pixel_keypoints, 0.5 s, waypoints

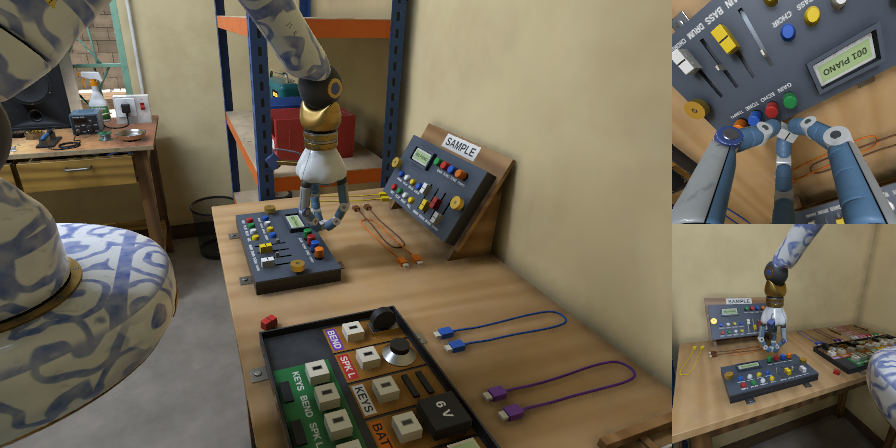R -28 -3 826, -1 90 44, 65 -33 68, 11, tips 0 -13 146, 12 7 146, -12 7 146. Base. Camera 426, 1 -90 -43

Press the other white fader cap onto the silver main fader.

R436415498434506507444503489t500508497i489495494m510495495 B500500500
